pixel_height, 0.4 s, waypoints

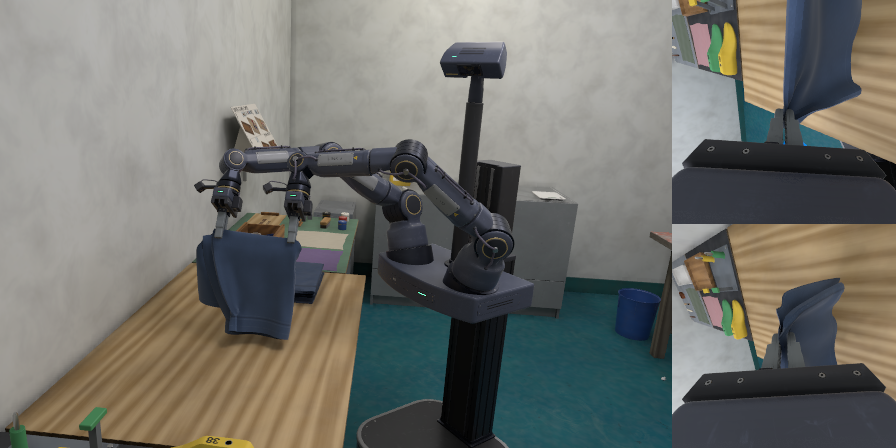R -307 420 1376, -6 82 -57, 8 58 81, 9. L -106 419 1354, -7 82 -57, 9 57 82, 3. Base. Camera 716, 1 26 96, 100 -4 0

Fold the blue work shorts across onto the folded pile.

R217236292500500500497 L289240294500500499502 B499500501
